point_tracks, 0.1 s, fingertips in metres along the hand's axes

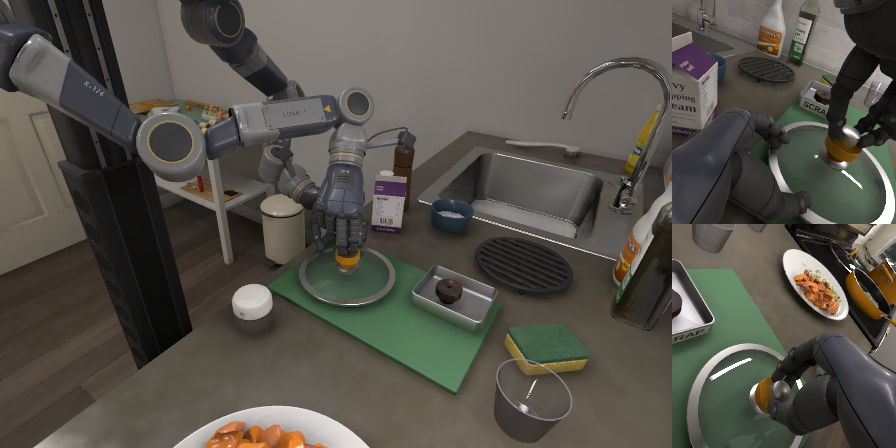R 22 36 670, -2 86 51, -14 51 -85, 19, tips 15 30 124, 24 63 126, 7 64 126, -10 43 56, -22 41 51. L 7 39 758, 14 92 -36, -99 13 -7, 60, tips 19 -10 125, 24 -85 126, 9 -86 124, -9 -40 65, -21 -39 59. Base. Camera 461, 2 -86 -52
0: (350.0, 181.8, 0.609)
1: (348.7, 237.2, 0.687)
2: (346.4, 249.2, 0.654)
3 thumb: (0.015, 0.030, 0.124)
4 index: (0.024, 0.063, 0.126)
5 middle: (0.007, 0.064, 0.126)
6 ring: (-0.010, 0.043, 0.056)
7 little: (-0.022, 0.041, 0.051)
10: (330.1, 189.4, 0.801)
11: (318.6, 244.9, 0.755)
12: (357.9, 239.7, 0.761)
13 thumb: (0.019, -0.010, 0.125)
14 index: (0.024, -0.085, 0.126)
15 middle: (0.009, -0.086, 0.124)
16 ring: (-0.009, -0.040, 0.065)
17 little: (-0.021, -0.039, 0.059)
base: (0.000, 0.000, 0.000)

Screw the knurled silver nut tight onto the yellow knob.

0: (350.5, 182.5, 0.609)
1: (348.6, 240.0, 0.681)
2: (347.2, 247.3, 0.661)
3 thumb: (0.015, 0.035, 0.123)
4 index: (0.024, 0.060, 0.125)
5 middle: (0.007, 0.060, 0.125)
6 ring: (-0.011, 0.043, 0.056)
7 little: (-0.021, 0.041, 0.052)
10: (330.6, 191.9, 0.803)
11: (318.8, 247.5, 0.758)
12: (358.5, 242.5, 0.765)
13 thumb: (0.015, -0.009, 0.125)
14 index: (0.024, -0.086, 0.126)
15 middle: (0.006, -0.086, 0.125)
16 ring: (-0.009, -0.040, 0.064)
